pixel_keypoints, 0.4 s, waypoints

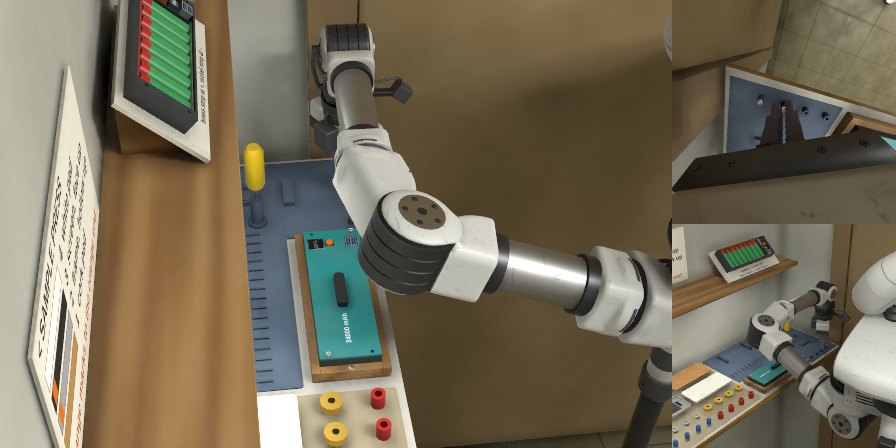R 14 -65 1531, 0 73 68, 59 55 -59, 6. Camera 1021, 0 -73 -68

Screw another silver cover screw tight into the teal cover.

R509321492502413493516429491
